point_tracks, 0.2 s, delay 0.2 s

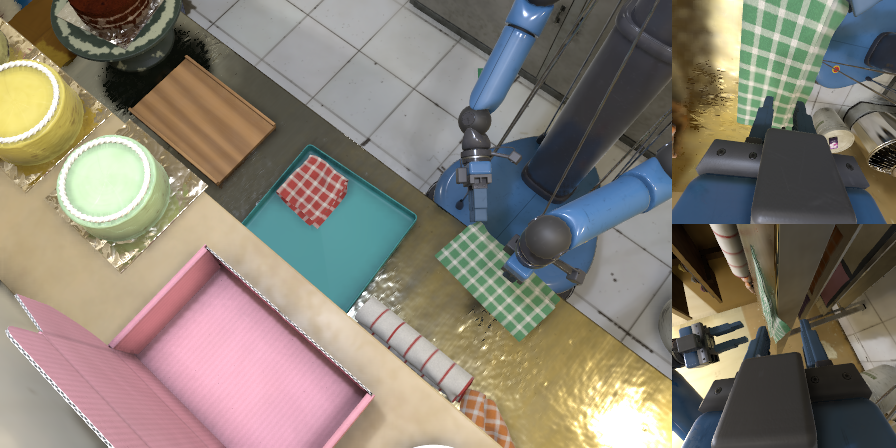R 330 -17 1319, 3 100 -3, 6 2 100, 45. L 377 94 1191, 5 32 95, 69 -70 20, 30. Base. Camera 2078, -5 -33 -94
0: (475.4, 163.9, 1.322)
1: (480.0, 215.0, 1.286)
2: (474.6, 216.0, 1.351)
10: (530.7, 252.4, 1.078)
11: (522.6, 259.5, 1.196)
12: (507.5, 276.7, 1.186)
base: (0.000, 0.000, 0.000)

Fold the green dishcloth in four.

0: (475.5, 166.9, 1.321)
1: (480.2, 218.1, 1.285)
2: (474.7, 219.0, 1.350)
10: (544.4, 256.7, 1.077)
11: (531.7, 261.4, 1.197)
12: (523.0, 282.5, 1.183)
